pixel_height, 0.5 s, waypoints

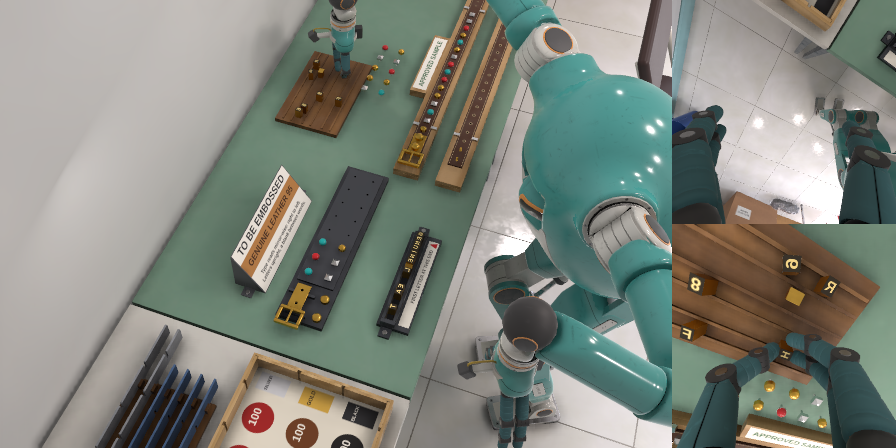R 18 1353 1491, 1 100 4, -15 -4 99, 8, tips 0 -13 145, 12 10 145, -12 13 147. L 258 1160 523, 0 100 0, -9 0 100, 126, tips 0 75 145, 12 -74 147, -12 -74 147. Base. Camera 1394, 0 80 60, 100 0 0

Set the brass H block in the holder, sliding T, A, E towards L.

R344062091499492499492t500503498i500500500m500495499 L500397234 B500500500
